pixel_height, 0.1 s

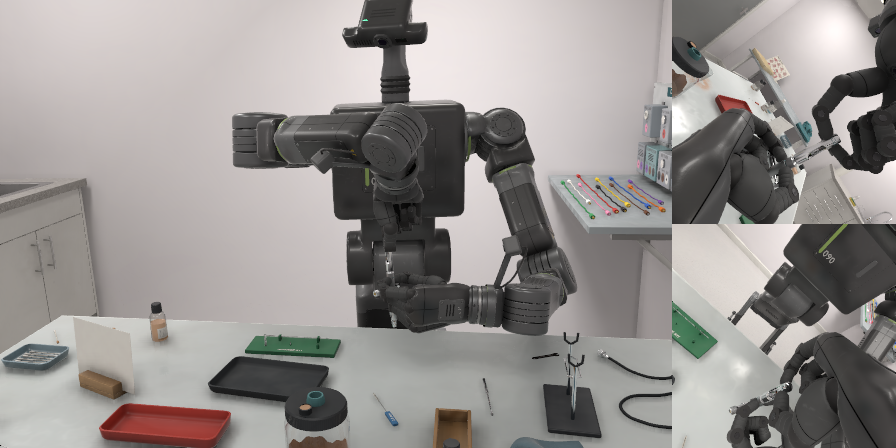R 76 280 938, 5 100 4, 6 -4 100, 1, tips 19 34 106, 20 56 108, 6 45 63, -10 43 56, -22 41 51. L 65 330 940, -71 -11 70, 71 -2 71, 0, tips 18 -35 106, 19 -55 108, 7 -45 63, -10 -43 56, -22 -42 51. Base. Camera 502, -1 24 97, 100 4 0

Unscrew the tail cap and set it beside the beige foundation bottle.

R390250221501517499502t500498500i500502500m500500500r500500500l501499500 L384279172500500500500t502481490i505521481m500500500r500501501l501500500
